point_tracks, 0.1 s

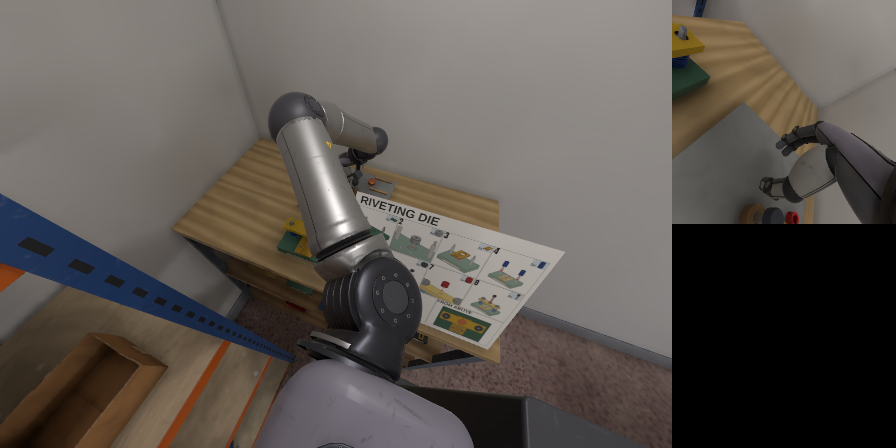R 13 -150 757, 0 57 82, -85 -43 30, 39, tips 12 13 104, 20 65 105, 6 65 106, -8 34 55. Base. Head -67 55. Camera 649, 0 -57 -82
0: (339.4, 148.6, 0.659)
1: (346.4, 181.8, 0.749)
2: (331.4, 175.3, 0.766)
3: (0.012, 0.013, 0.104)
4: (0.020, 0.065, 0.105)
5: (0.006, 0.065, 0.106)
6: (-0.008, 0.034, 0.055)
base: (0.000, 0.000, 0.000)
head: (-1.173, 0.965)

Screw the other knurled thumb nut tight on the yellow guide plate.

0: (340.7, 144.1, 0.676)
1: (346.4, 178.0, 0.763)
2: (333.7, 169.7, 0.786)
5: (0.006, 0.066, 0.106)
